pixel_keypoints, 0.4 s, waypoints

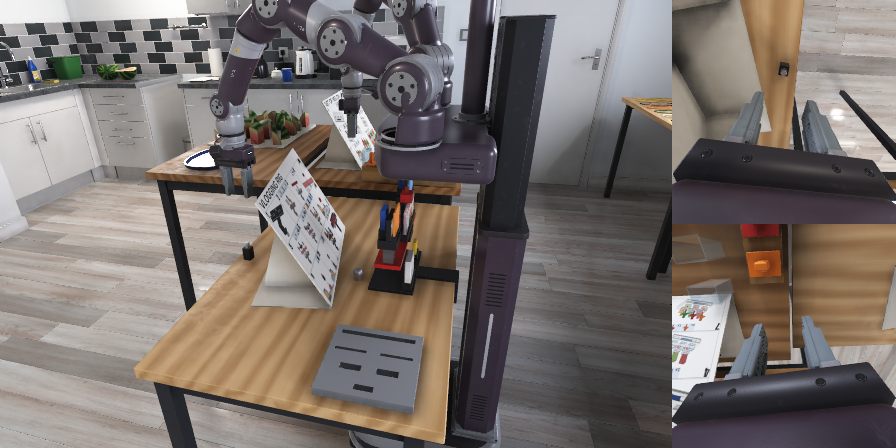R 58 -324 1518, 3 90 43, -14 43 -89, 43. L -255 -86 1131, 4 90 43, -92 -14 37, 48. Base. Camera 607, -3 -90 -43

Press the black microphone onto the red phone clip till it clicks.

R515310500 L404450547399508545420514546 B500500500
